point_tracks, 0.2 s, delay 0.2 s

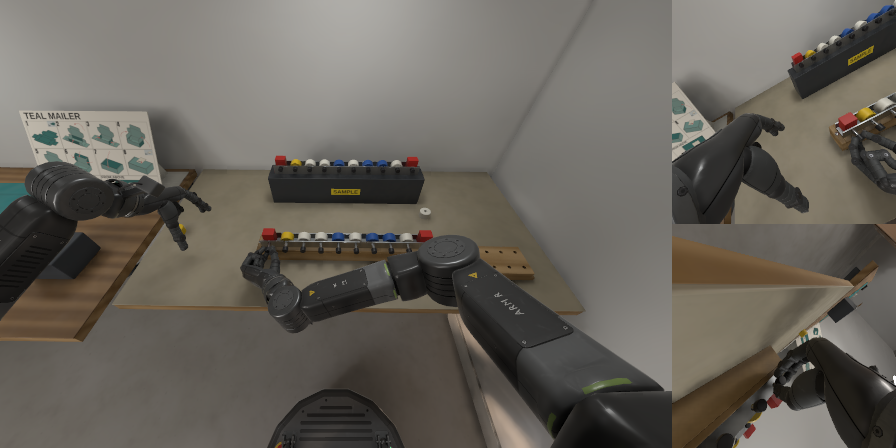R -183 74 644, -3 -69 72, -91 32 26, 7, tips 15 36 124, 24 58 125, 6 59 125, -11 43 56, -22 42 51. L -332 3 559, 20 67 72, -2 74 -68, 96, tips 15 13 123, 24 -106 124, 6 -106 126, -10 -40 66, -21 -39 60. Base. Head 0 45. Camera 585, 0 -68 -73
0: (258.4, 290.4, 0.557)
1: (271.5, 249.1, 0.640)
2: (263.1, 252.0, 0.648)
3: (0.015, 0.036, 0.124)
4: (0.024, 0.058, 0.125)
5: (0.006, 0.059, 0.125)
6: (-0.011, 0.043, 0.056)
7: (-0.022, 0.042, 0.051)
10: (155.2, 184.0, 0.473)
11: (182.3, 243.7, 0.520)
12: (203.0, 207.0, 0.599)
13: (0.015, 0.013, 0.123)
14: (0.024, -0.106, 0.124)
15: (0.006, -0.106, 0.126)
16: (-0.010, -0.040, 0.066)
17: (-0.021, -0.039, 0.060)
base: (0.000, 0.000, 0.000)
head: (-0.001, 0.783)

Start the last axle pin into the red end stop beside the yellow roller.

0: (258.4, 291.3, 0.556)
1: (272.6, 249.6, 0.638)
2: (262.3, 253.1, 0.647)
3: (0.015, 0.034, 0.124)
4: (0.024, 0.061, 0.125)
5: (0.006, 0.062, 0.125)
6: (-0.010, 0.043, 0.056)
7: (-0.021, 0.041, 0.052)
10: (155.4, 183.9, 0.474)
11: (182.4, 243.6, 0.521)
12: (203.1, 206.9, 0.599)
13: (0.015, 0.012, 0.123)
